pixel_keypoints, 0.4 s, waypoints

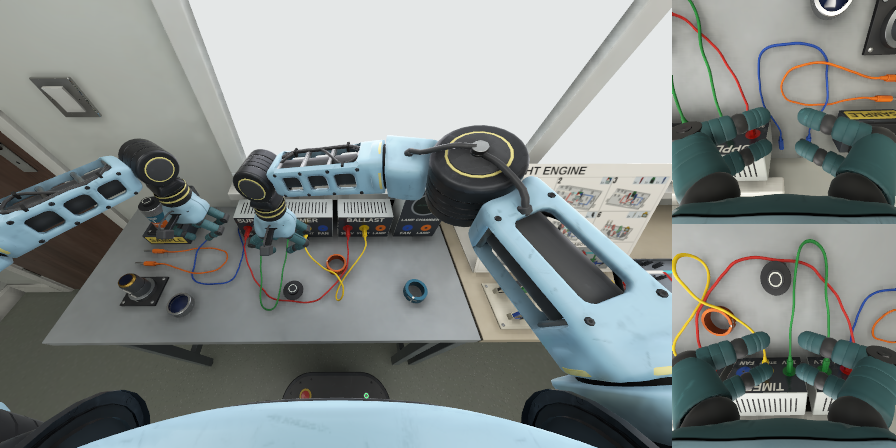R -128 56 548, -1 62 79, -100 0 -1, 23, tips 19 -20 109, 19 20 109, -19 20 109, -19 -19 109. L -328 28 569, 0 62 79, -100 -2 1, 23, tips 19 19 109, 19 -20 109, -19 -20 109, -19 19 109. Base. Head 0 52. Camera 592, 0 -61 -79

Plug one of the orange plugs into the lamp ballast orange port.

R437485500457533500436533500t500499500i500500500m500500500r500500500 L372519691382553661399553662t500501500i500499500m500500501r500500500 B500500500 E499500
